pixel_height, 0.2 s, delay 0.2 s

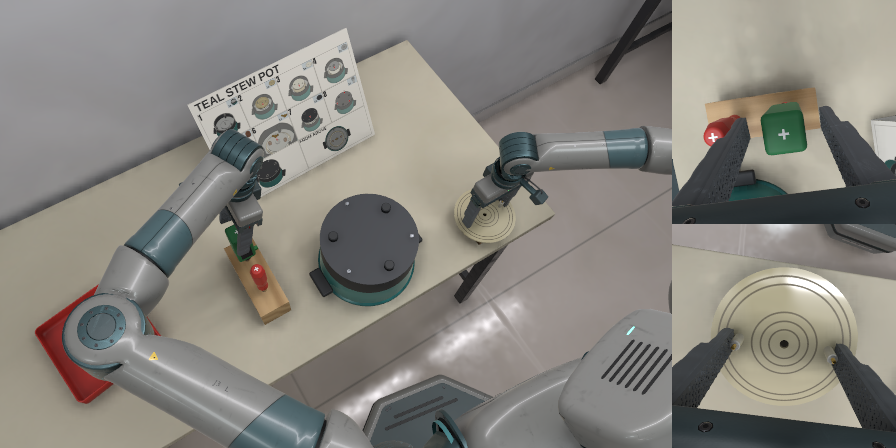R 363 1168 579, 0 100 0, -86 0 -51, 101. L -210 1003 447, -18 98 -10, -51 0 86, 72. Base. Camera 1227, 0 91 42, 100 0 0

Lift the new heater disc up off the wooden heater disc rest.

R532200086500500500490 L244220270500541499468 B500500500
